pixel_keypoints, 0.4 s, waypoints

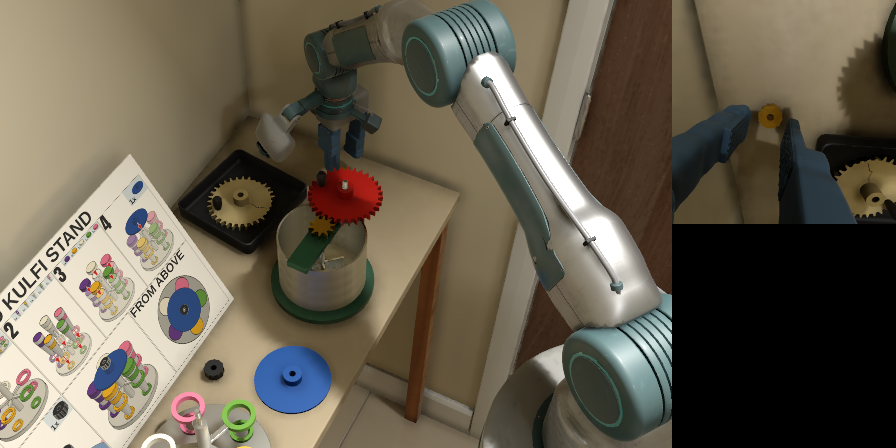R -3 -106 1632, 0 64 77, -74 51 -43, 35. Camera 1234, 0 -65 -76

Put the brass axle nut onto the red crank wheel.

R499360521
